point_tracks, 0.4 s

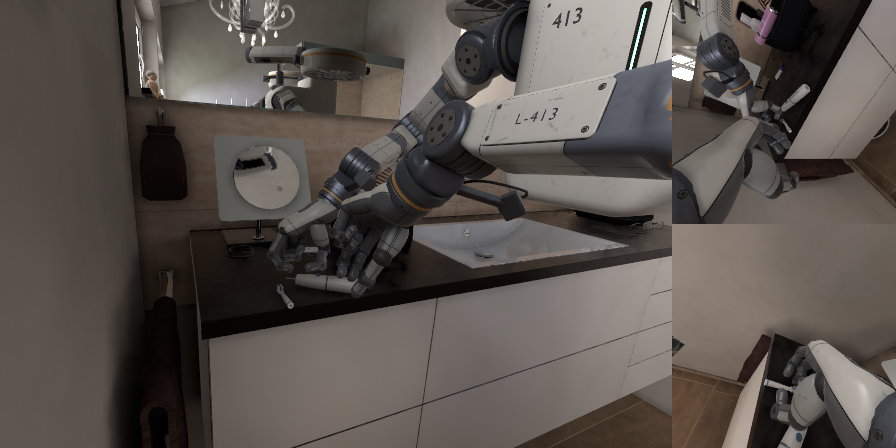R -67 89 601, -6 99 8, -97 -4 -22, 10, tips 17 28 106, 18 63 107, 6 43 73, -10 40 65, -21 39 59. L 24 72 452, -45 88 14, 21 26 -94, 36, tips 15 -22 124, 24 -73 125, 7 -72 125, -10 -40 66, -22 -39 60. Camera 293, 6 -97 -25
0: (300.5, 205.5, 0.592)
1: (305.4, 273.5, 0.605)
2: (288.4, 273.4, 0.598)
3: (0.017, 0.028, 0.106)
4: (0.018, 0.063, 0.107)
5: (0.006, 0.043, 0.073)
6: (-0.010, 0.040, 0.065)
7: (-0.021, 0.039, 0.059)
10: (396.2, 196.5, 0.435)
11: (358.6, 286.4, 0.426)
12: (347.6, 269.0, 0.478)
13: (0.015, -0.022, 0.124)
14: (0.024, -0.073, 0.125)
15: (0.007, -0.072, 0.125)
16: (-0.010, -0.040, 0.066)
17: (-0.022, -0.039, 0.060)

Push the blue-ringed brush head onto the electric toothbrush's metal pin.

0: (289.2, 221.9, 0.587)
1: (296.4, 288.8, 0.607)
2: (279.1, 290.6, 0.593)
4: (0.017, 0.066, 0.108)
5: (0.006, 0.043, 0.074)
6: (-0.010, 0.041, 0.066)
7: (-0.021, 0.039, 0.060)
10: (419.6, 229.6, 0.456)
11: (369.7, 306.2, 0.461)
12: (370.1, 288.6, 0.515)
14: (0.024, -0.072, 0.125)
17: (-0.021, -0.039, 0.059)
